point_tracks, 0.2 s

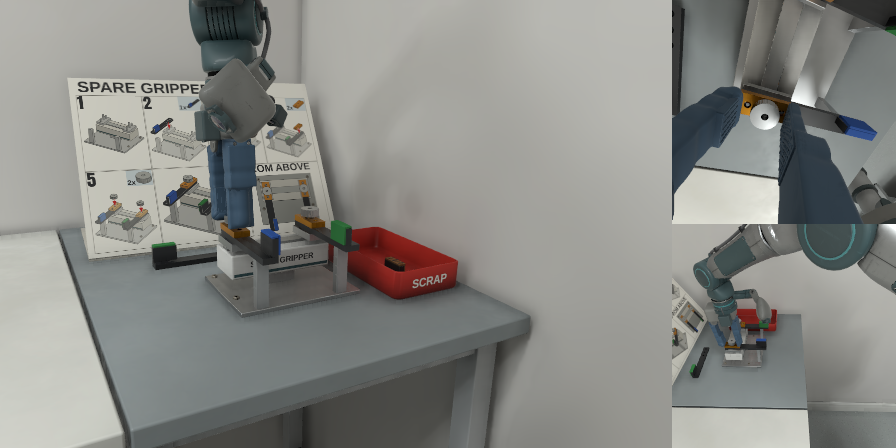R -124 -7 692, 2 98 17, 54 13 -83, 40. Base. Camera 280, 3 -96 -26
0: (232.8, 122.1, 0.671)
1: (229.5, 214.4, 0.717)
2: (247.4, 220.1, 0.667)
base: (0.000, 0.000, 0.000)

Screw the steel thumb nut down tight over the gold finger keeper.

0: (233.3, 121.5, 0.673)
1: (225.9, 214.7, 0.714)
2: (261.7, 216.5, 0.683)
